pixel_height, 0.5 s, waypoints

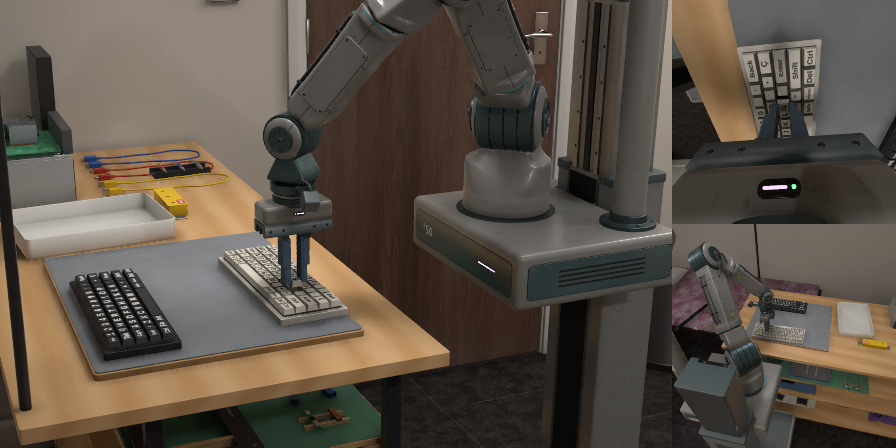R -66 586 1554, 0 100 1, -91 0 -41, 16. Base. Camera 646, 0 31 95, 100 0 0

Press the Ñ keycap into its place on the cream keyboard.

R293280049500499500510
